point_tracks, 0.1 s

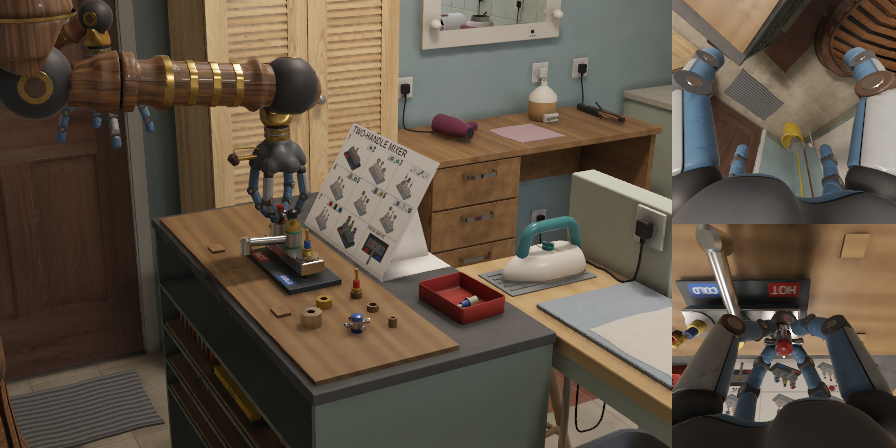R -134 -29 2241, 1 94 35, 32 -33 89, 36, tips 0 -28 179, 28 0 178, 0 28 179, -28 0 179. L -573 -231 2361, 0 94 35, 43 31 -85, 195, tips 0 110 179, 110 0 179, 0 -110 179, -110 0 179. Base. Camera 884, -1 -94 -35
0: (276.9, 162.2, 2.199)
1: (273.8, 214.7, 2.216)
2: (282.7, 207.1, 2.266)
3: (0.000, -0.028, 0.179)
4: (0.028, 0.000, 0.178)
5: (0.000, 0.028, 0.179)
6: (-0.028, 0.000, 0.179)
10: (100.7, 82.8, 2.319)
11: (115.3, 140.6, 2.270)
12: (95.5, 121.0, 2.452)
13: (0.000, 0.110, 0.179)
14: (0.110, 0.000, 0.179)
15: (0.000, -0.110, 0.179)
16: (-0.110, 0.000, 0.179)
base: (0.000, 0.000, 0.000)

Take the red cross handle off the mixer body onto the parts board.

0: (276.9, 162.2, 2.199)
1: (274.7, 213.9, 2.221)
2: (281.8, 207.9, 2.261)
3: (0.000, -0.022, 0.178)
4: (0.024, 0.000, 0.178)
5: (0.000, 0.022, 0.178)
6: (-0.023, 0.000, 0.179)
10: (100.7, 82.7, 2.319)
11: (115.3, 140.5, 2.269)
12: (95.5, 121.0, 2.452)
